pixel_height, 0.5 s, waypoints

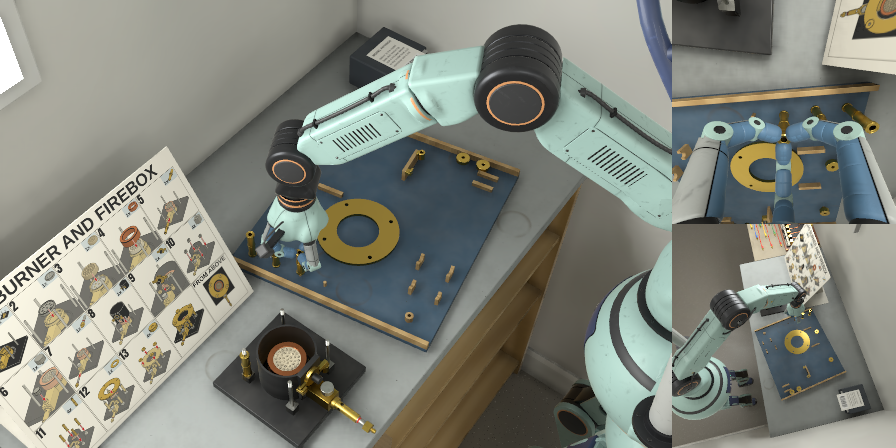R -64 1164 863, -1 100 0, -46 0 89, 7, tips 0 -12 132, 10 5 132, -10 5 132. Base. Camera 1229, 0 78 62, 100 0 0

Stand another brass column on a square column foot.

R295229150500484500493t500505497i492496494m507496495
